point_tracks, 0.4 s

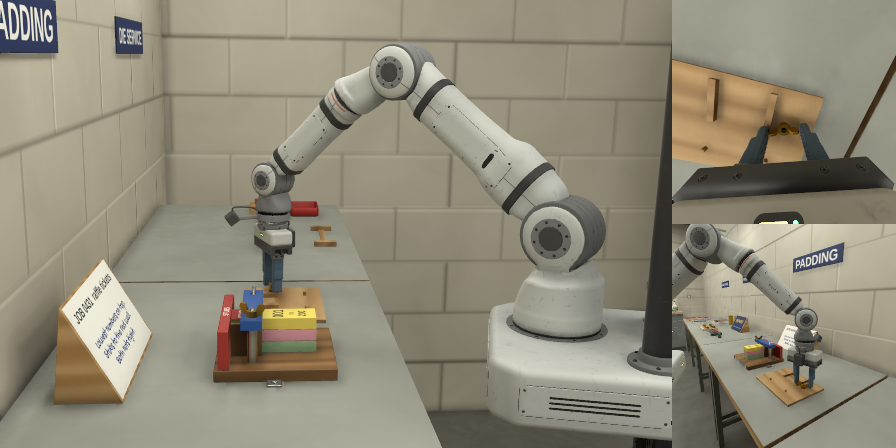R -134 125 1701, -2 98 21, -40 -20 90, 45. Base. Camera 502, 1 -98 -20
0: (271.8, 226.5, 1.676)
1: (276.8, 286.1, 1.672)
2: (266.6, 278.0, 1.730)
base: (0.000, 0.000, 0.000)

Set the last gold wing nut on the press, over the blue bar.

0: (271.6, 226.5, 1.676)
1: (275.5, 285.3, 1.677)
2: (267.4, 278.8, 1.724)
